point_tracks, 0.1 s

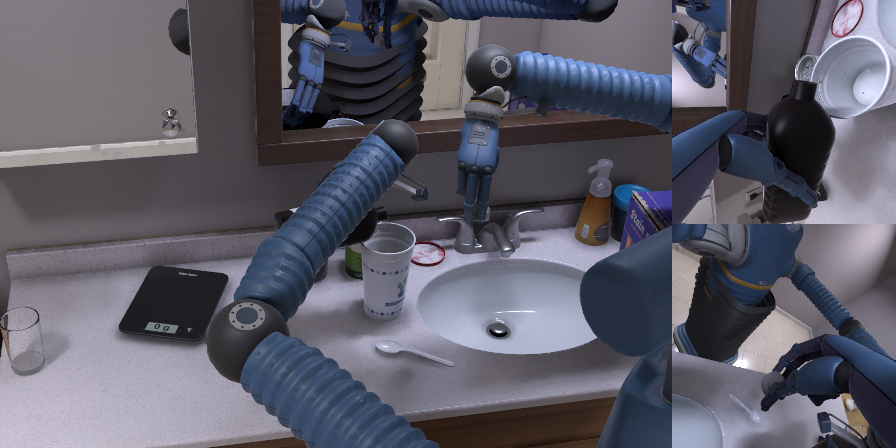R 246 -29 1704, -2 83 56, -28 53 -80, 32, tips 15 18 145, 24 67 143, 5 64 142, -9 36 58. L -18 4 1821, -52 81 27, 16 41 -90, 81, tips 16 6 144, 23 -90 142, 6 -90 143, -10 -91 137. Camera 1239, 2 -83 -55
0: (484.4, 145.6, 1.637)
1: (479.8, 198.7, 1.725)
2: (474.9, 214.4, 1.683)
3: (0.015, 0.018, 0.145)
4: (0.024, 0.067, 0.143)
5: (0.005, 0.064, 0.142)
6: (-0.009, 0.036, 0.058)
10: (359.6, 171.4, 1.789)
11: (329.7, 236.5, 1.776)
12: (321.2, 214.1, 1.867)
13: (0.016, 0.006, 0.144)
14: (0.023, -0.090, 0.142)
15: (0.006, -0.090, 0.143)
16: (-0.010, -0.091, 0.137)

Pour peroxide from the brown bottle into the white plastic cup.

0: (484.4, 145.5, 1.637)
1: (479.1, 200.7, 1.719)
2: (475.6, 212.0, 1.689)
3: (0.016, 0.039, 0.144)
4: (0.022, 0.055, 0.139)
5: (0.006, 0.055, 0.138)
10: (360.8, 171.2, 1.790)
11: (329.0, 233.8, 1.782)
12: (321.6, 215.2, 1.860)
13: (0.016, -0.020, 0.148)
14: (0.022, -0.071, 0.140)
15: (0.006, -0.079, 0.141)
16: (-0.010, -0.085, 0.137)
